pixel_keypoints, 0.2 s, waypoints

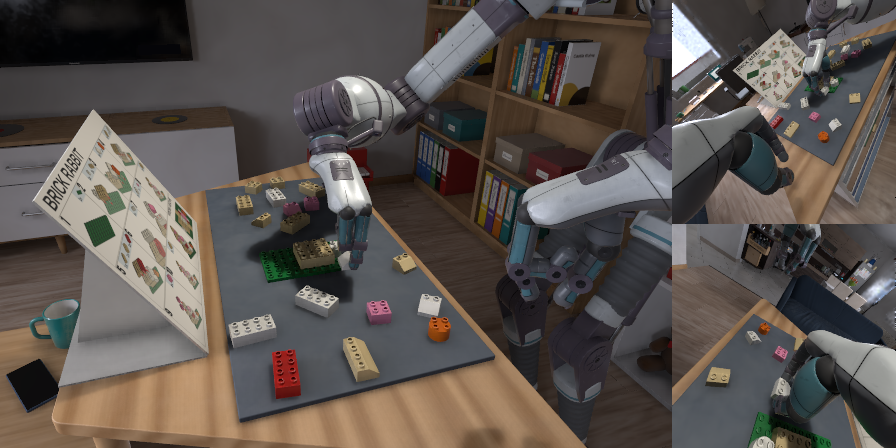R 24 49 779, 1 90 43, 20 42 -88, 13, tips 21 36 153, 23 82 154, 9 56 79. L 233 71 496, 0 88 47, 97 11 -20, 3, tips 21 -41 153, 24 -75 155, 8 -54 93. Camera 471, 1 -88 -47

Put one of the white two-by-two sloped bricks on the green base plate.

R489426515489518507492527522t502520494i503479494m500500500 L737445500723597499696593501t500500500i500499500m500500500
